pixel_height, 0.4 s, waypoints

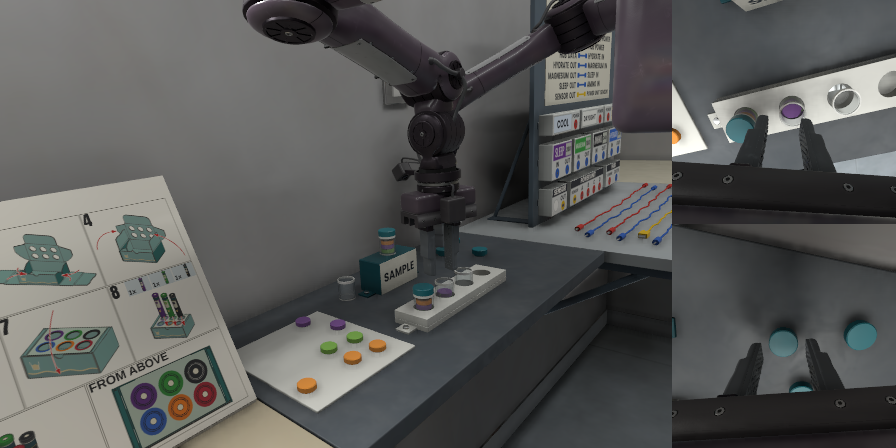R 209 286 983, 0 100 0, 49 0 87, 42. L 146 250 709, 0 100 0, 90 0 43, 31. Base. Camera 324, -2 23 97, 100 9 0

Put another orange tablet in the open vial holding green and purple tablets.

R442237038501500500500 L410272085501500500500 B500500500
